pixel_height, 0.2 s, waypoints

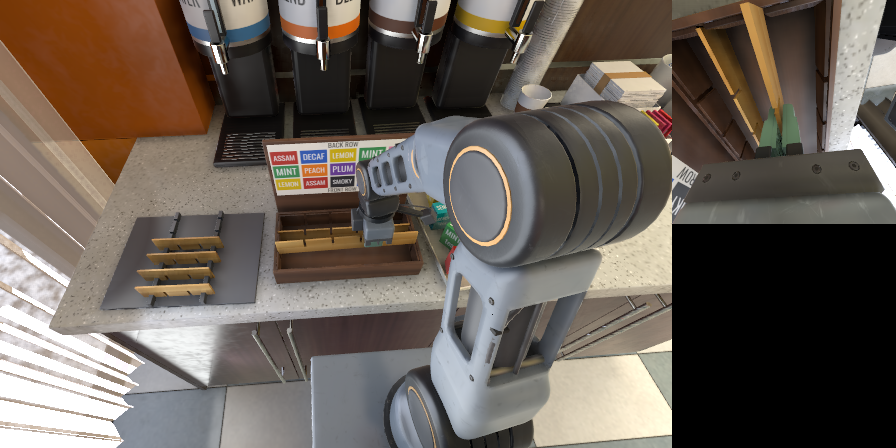R 81 575 391, 3 100 1, 7 1 -100, 3. Base. Head -4 53. Camera 645, 0 80 60, 100 0 0

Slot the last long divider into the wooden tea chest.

R372239068500500500497 B500500500
